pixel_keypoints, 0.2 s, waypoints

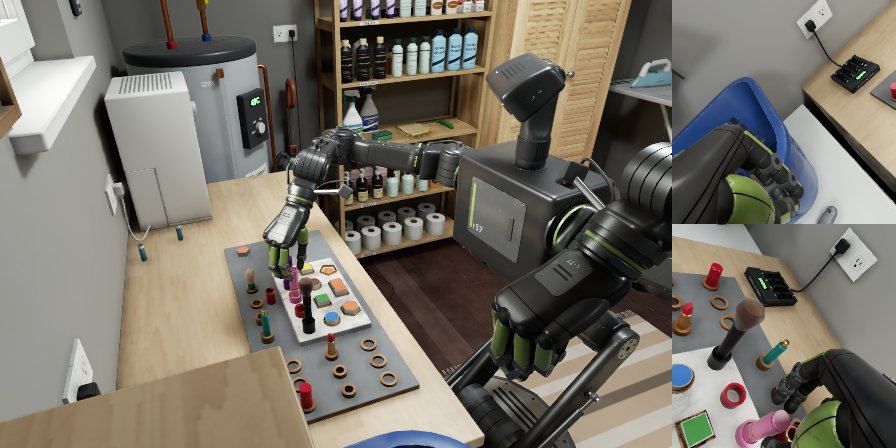R -92 97 979, 4 88 48, -57 41 -71, 29, tips 15 25 124, 23 69 125, 6 69 125, -10 42 60, -22 40 54. L 194 146 479, 3 88 48, 97 -14 19, 0, tips 15 -41 123, 24 -49 125, 6 -50 125, -10 -41 61, -22 -40 55. Camera 674, -3 -87 -49

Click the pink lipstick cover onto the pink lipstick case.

R450482489462549487450561495t500508500i500494500m501494500r500499507l501498505 L703565499t501498499i499501499m500501499r500500500l500499500
